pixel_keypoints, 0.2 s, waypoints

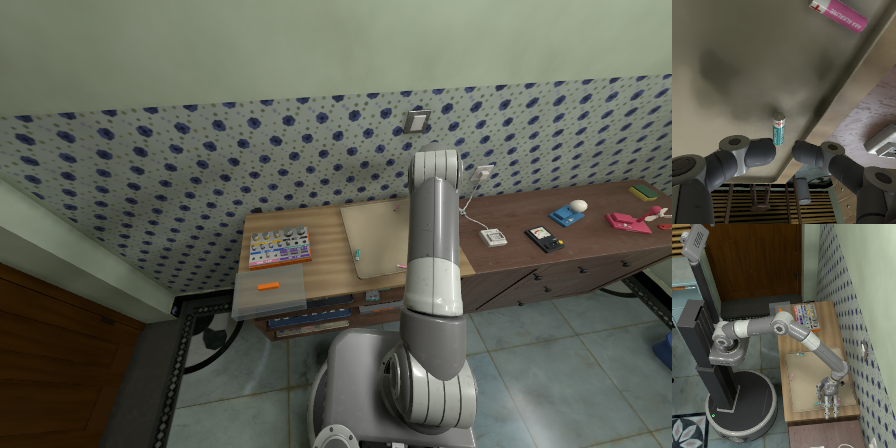R 427 4 968, 28 82 49, 90 -41 17, 14, tips 0 -20 158, 30 124 157, 0 18 160, -30 125 157. Base. Camera 1652, 0 -63 -78

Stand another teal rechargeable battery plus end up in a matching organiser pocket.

R594468511592506510600499512t500500500i500501500m500500500r500500500 B500500500
